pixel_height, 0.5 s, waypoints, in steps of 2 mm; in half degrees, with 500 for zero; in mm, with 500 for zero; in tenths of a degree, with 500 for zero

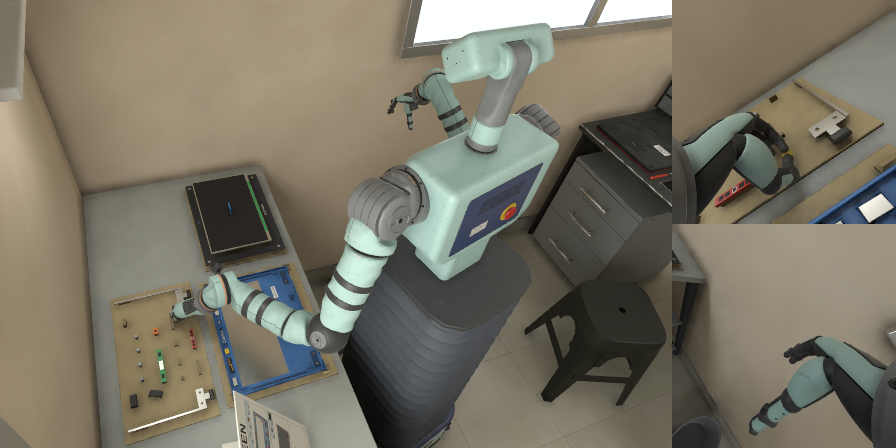R 295 944 1352, 0 100 0, -59 0 81, 81, tips 13 -10 103, 18 89 104, 3 90 105. L -290 1173 722, -11 96 27, 93 0 37, 0, tips 15 -29 90, 16 -47 92, 6 -37 59. Base. Camera 2005, 7 73 68, 100 -9 0

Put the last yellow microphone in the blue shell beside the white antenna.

R399118531 L190311425500499500500t501496499i501504498m500500497 B500500500
